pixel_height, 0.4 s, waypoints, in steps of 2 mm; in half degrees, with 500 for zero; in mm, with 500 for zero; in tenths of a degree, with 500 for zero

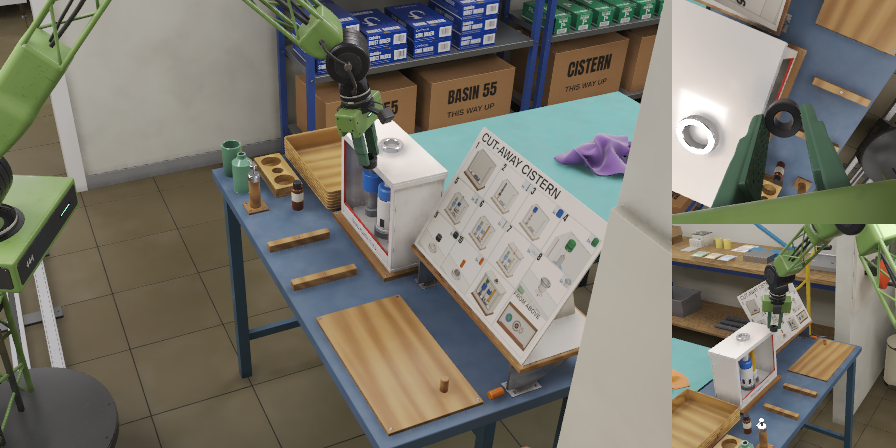R 72 840 1501, 20 98 3, -51 13 -85, 31. Base. Camera 1908, 0 56 83, 100 0 0

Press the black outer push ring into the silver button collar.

R385128547486442498469 B500500500
